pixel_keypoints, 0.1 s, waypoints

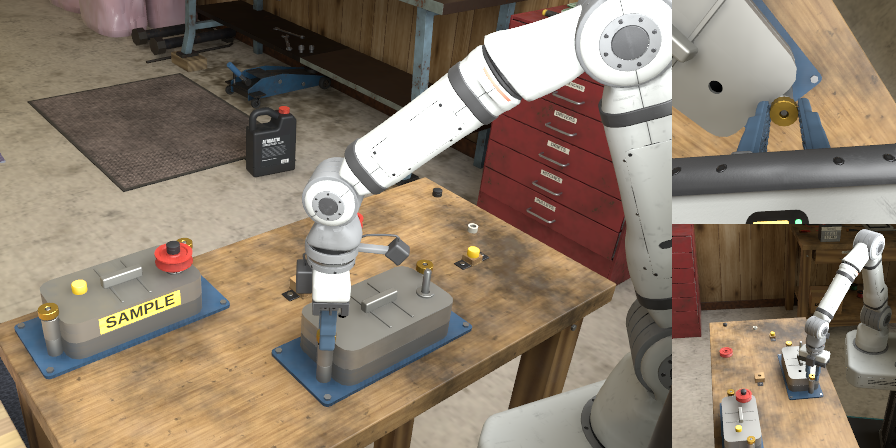R -13 152 1025, -5 86 51, 3 51 -86, 27. Base. Camera 746, 6 -86 -51

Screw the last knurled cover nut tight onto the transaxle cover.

R494554500489646498489675502 B501500500
